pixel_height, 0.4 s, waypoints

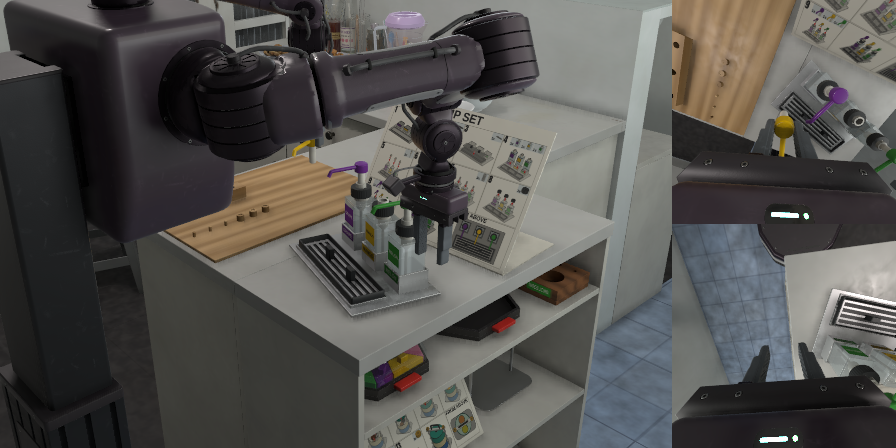R 153 624 1193, 0 100 0, -64 0 77, 40. L -58 539 1538, 0 100 2, 88 0 -48, 26. Base. Camera 783, -1 43 90, 100 1 0

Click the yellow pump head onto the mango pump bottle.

R431251159 L363149246499555501474 B500500500
